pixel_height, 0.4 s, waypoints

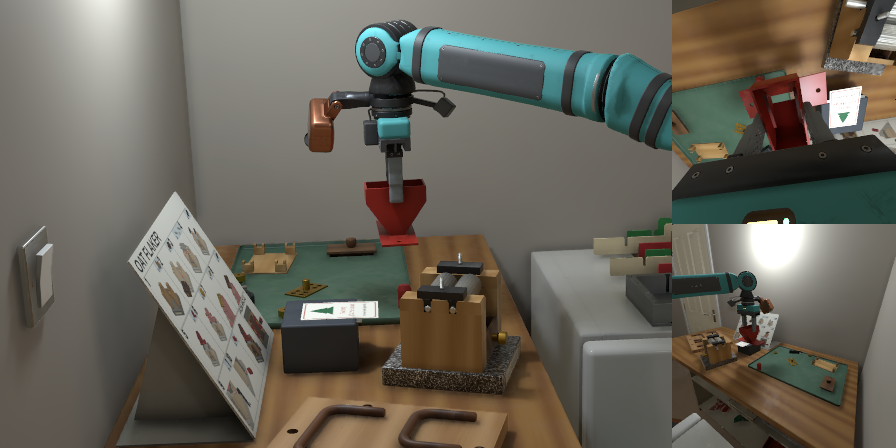R 75 393 1735, 0 100 1, 3 1 -100, 51. Base. Camera 616, -1 25 97, 100 5 0

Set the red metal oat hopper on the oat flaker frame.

R435194250500530500492 B500500500
